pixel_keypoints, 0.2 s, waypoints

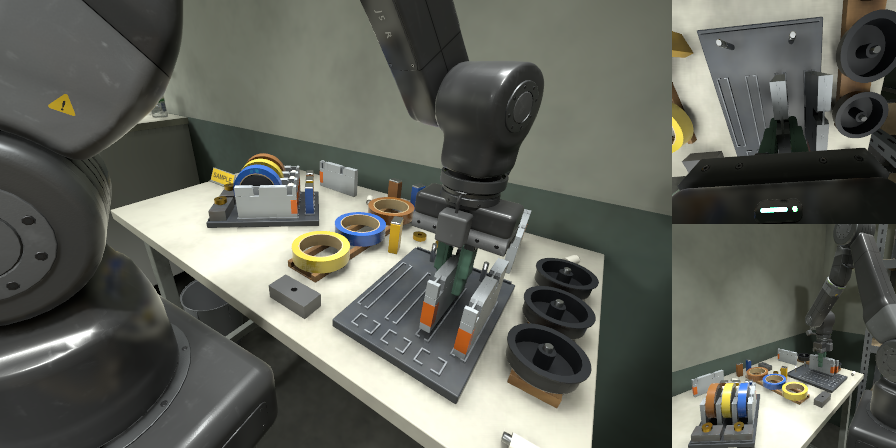R 153 76 419, -1 89 46, 77 30 -56, 14. Base. Camera 331, 1 -89 -46

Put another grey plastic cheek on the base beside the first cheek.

R628471514603587503617596521
